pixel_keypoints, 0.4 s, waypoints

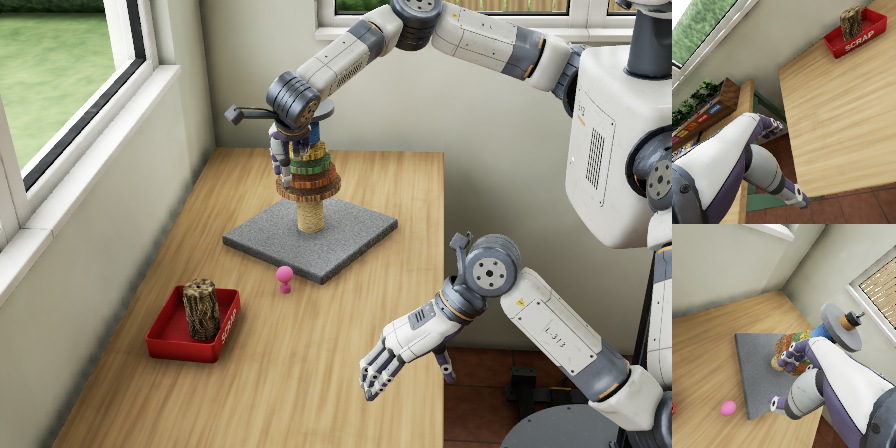R -99 -94 1566, 3 86 51, -18 -50 85, 44, tips 15 17 124, 24 76 125, 6 76 125, -10 40 66, -21 39 59. L 105 221 1177, 3 86 51, 99 -8 7, 96, tips 15 12 123, 21 -106 124, 4 -106 125, -13 -107 122, -28 -104 102. Base. Camera 958, -3 -86 -51

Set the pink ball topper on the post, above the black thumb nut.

R442470527450562527444537526t500500500i500500500m500501500r500500500l501499499 L573628500 B500500500
